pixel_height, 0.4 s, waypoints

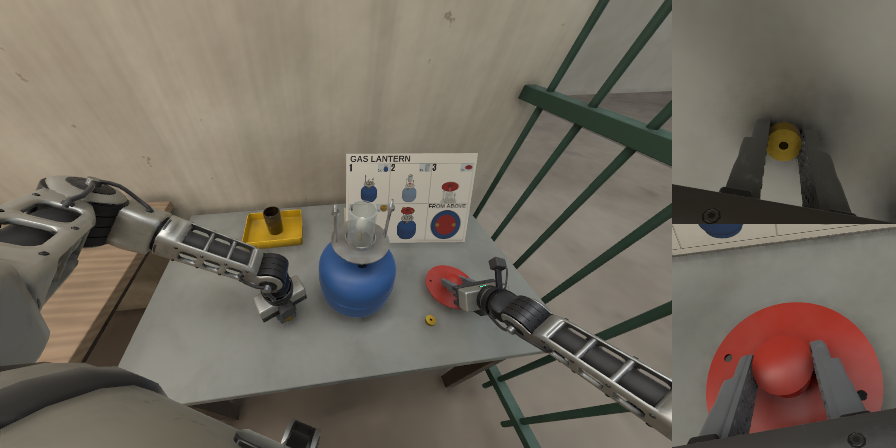R 333 563 333, -14 65 75, 98 -1 19, 41. L -130 594 252, 0 100 1, 84 0 54, 23. Base. Head 17 45. Camera 610, 0 71 71, 100 0 0

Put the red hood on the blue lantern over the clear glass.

R469249191499484500493 L286314016500500500493 B500500500 E499500
